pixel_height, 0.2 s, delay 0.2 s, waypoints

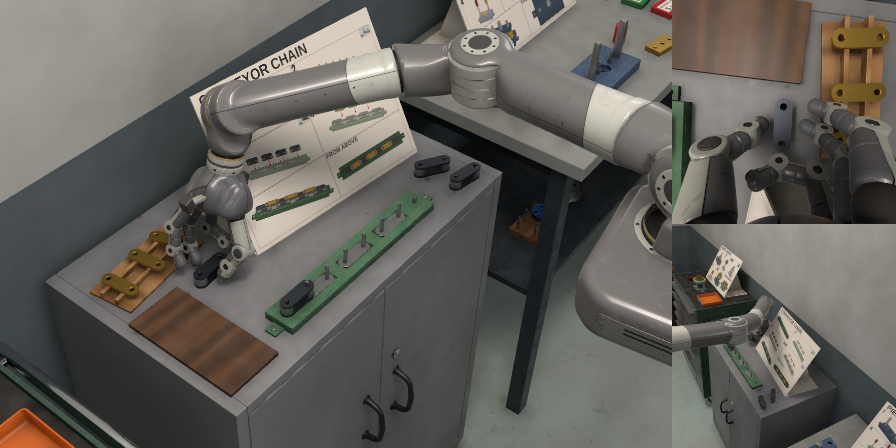R -211 1180 1211, -18 95 -26, -82 0 58, 40, tips 0 -33 176, 30 39 178, 0 31 178, -30 -25 119. Base. Camera 1210, 0 67 74, 100 0 0

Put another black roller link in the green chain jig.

R209262025500501501501t500499500i500500500m500500500r500500501 B500500500
